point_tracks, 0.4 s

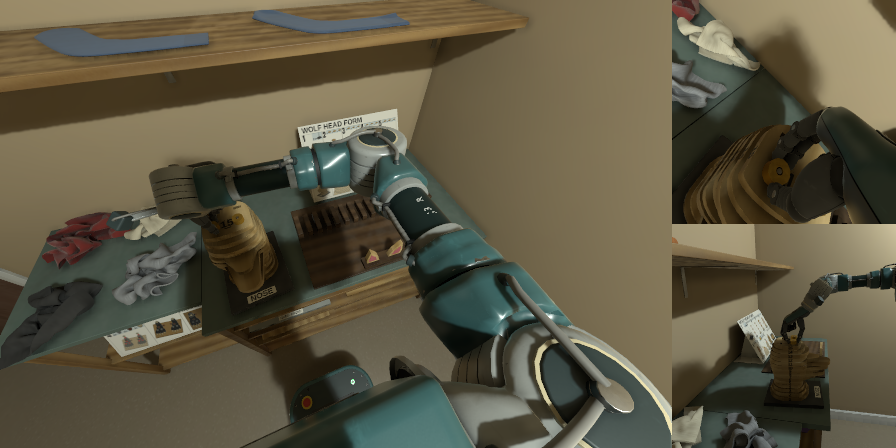R -309 3 560, 1 60 80, -50 -69 52, 19, tips 13 29 124, 23 64 125, 6 62 124, -10 42 57, -22 42 51. Base. Head -20 53. Camera 724, 0 -59 -80
0: (185.6, 189.6, 0.464)
1: (213.2, 229.7, 0.550)
2: (209.9, 218.7, 0.570)
3: (0.013, 0.029, 0.124)
4: (0.023, 0.064, 0.125)
5: (0.006, 0.062, 0.124)
6: (-0.010, 0.042, 0.057)
7: (-0.022, 0.042, 0.051)
base: (0.000, 0.000, 0.000)
head: (-0.351, 0.930)

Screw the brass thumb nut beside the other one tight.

0: (184.3, 189.1, 0.464)
1: (207.2, 227.3, 0.553)
2: (213.6, 220.0, 0.567)
3: (0.020, 0.050, 0.117)
4: (0.022, 0.054, 0.122)
5: (0.005, 0.056, 0.122)
6: (-0.010, 0.043, 0.056)
7: (-0.021, 0.041, 0.052)
head: (-0.350, 0.929)
